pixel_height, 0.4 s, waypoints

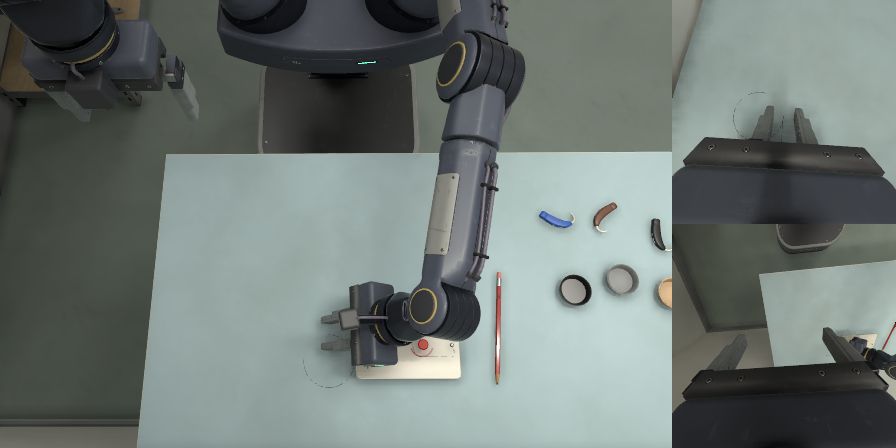R -226 512 287, 0 100 0, 100 0 0, 110. L -18 817 70, -64 77 -5, -2 5 100, 29. Camera 842, -1 96 29, 100 1 0

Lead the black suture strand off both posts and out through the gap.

R135107330 L330332024500500500471
